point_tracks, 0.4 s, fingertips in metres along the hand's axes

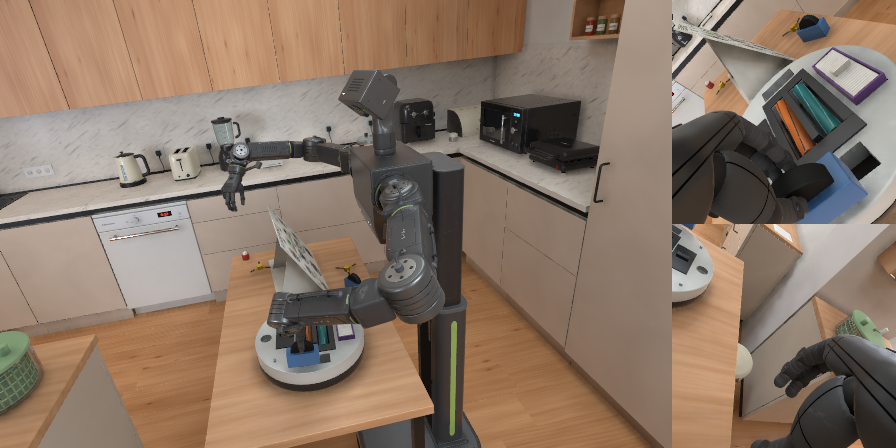R -365 -68 1450, 11 91 41, -35 42 -84, 45, tips 13 10 104, 20 68 105, 6 68 105, -8 34 56, -18 33 50. L -87 306 988, 11 91 41, 11 40 -91, 14, tips 12 -25 104, 19 -52 105, 5 -52 105, -8 -35 47, -18 -35 43. Base. Camera 1661, -11 -91 -41
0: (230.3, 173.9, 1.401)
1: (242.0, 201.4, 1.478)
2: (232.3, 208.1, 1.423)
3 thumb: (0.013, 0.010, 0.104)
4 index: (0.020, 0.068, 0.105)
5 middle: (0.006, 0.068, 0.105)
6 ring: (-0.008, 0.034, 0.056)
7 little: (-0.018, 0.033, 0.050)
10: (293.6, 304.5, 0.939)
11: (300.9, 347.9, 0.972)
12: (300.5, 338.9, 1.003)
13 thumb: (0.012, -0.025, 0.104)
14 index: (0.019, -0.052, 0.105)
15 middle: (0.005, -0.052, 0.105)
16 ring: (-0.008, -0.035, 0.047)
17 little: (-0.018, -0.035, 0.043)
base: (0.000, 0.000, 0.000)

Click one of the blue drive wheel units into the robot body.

0: (230.3, 173.9, 1.401)
1: (242.1, 201.4, 1.478)
2: (232.3, 208.1, 1.423)
5 middle: (0.005, 0.068, 0.105)
7 little: (-0.018, 0.033, 0.049)
10: (304.0, 301.1, 0.967)
11: (310.6, 341.3, 1.007)
12: (310.2, 336.0, 1.026)
13 thumb: (0.013, -0.037, 0.101)
14 index: (0.019, -0.046, 0.104)
15 middle: (0.005, -0.047, 0.103)
